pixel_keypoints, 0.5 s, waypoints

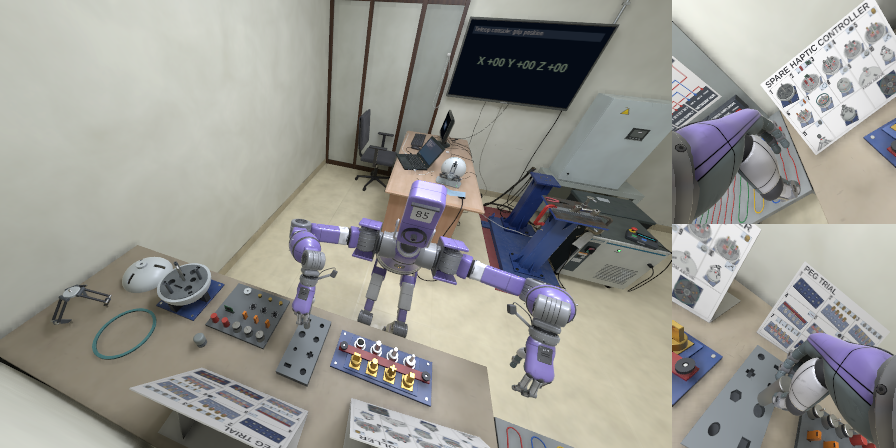R -109 343 894, -6 77 63, -31 59 -74, 17, tips 15 31 124, 24 63 125, 6 63 125, -10 42 56. L 526 443 703, -6 78 63, 31 -58 75, 50, tips 15 -14 124, 24 -80 125, 6 -79 125, -10 -40 66. Base. Camera 1000, 6 -77 -63

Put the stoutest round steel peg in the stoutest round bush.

R475609497477634491475641504t502519494i498490497m499490497r500499500 L702698500675704505681746495t500500500m500499500r500500500 B500500500
